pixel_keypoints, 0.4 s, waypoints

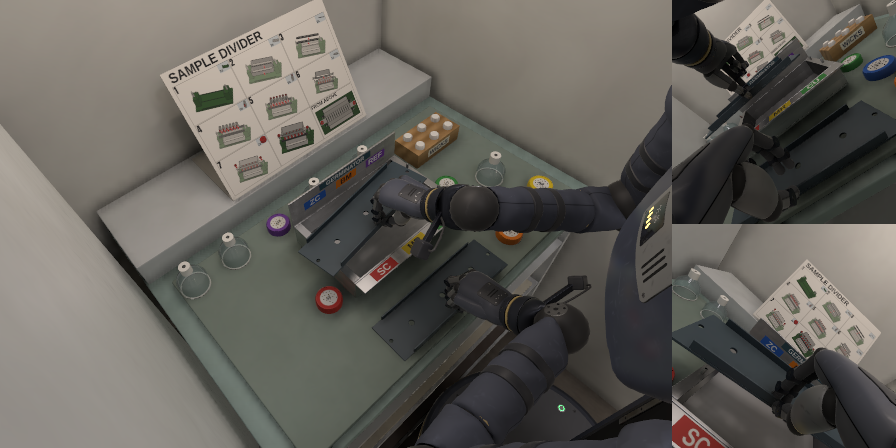R 92 -9 870, -17 38 91, -74 -66 14, 0, tips 15 41 124, 23 52 126, 7 52 126, -10 43 56, -21 38 54. L 244 147 847, -13 41 90, 64 73 -24, 19, tips 15 -30 124, 23 -64 126, 6 -65 125, -10 -40 66, -22 -39 59. Base. Camera 836, -6 -60 -80

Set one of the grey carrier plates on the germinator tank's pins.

R556429571545472565538461565t506535480i495481491m498482489r500500500l500500500 L654585500634626499617599501t500501500i500500500m500500500r500500500l500500501 B500500500
